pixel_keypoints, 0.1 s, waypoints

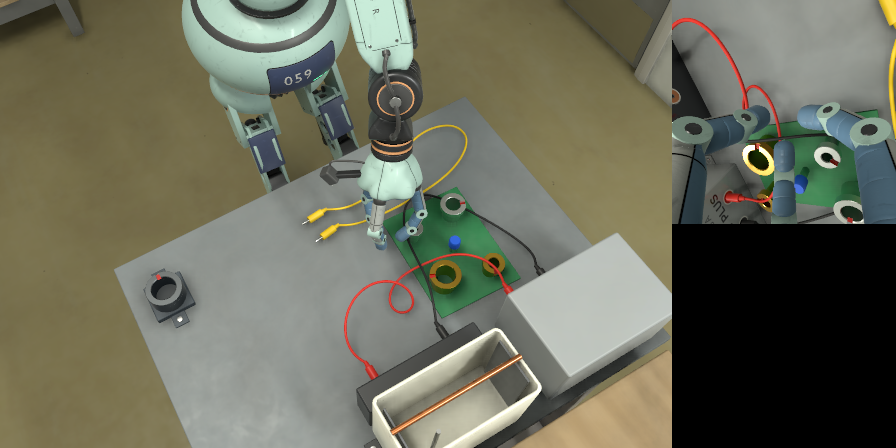R 80 15 1059, 0 79 61, 42 -55 72, 26, tips 0 -21 146, 18 10 147, -18 11 146. Base. Camera 1028, -5 -48 -87

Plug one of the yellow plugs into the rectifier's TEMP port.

R557392528531495524547475527i500500501m499500500 B500500500
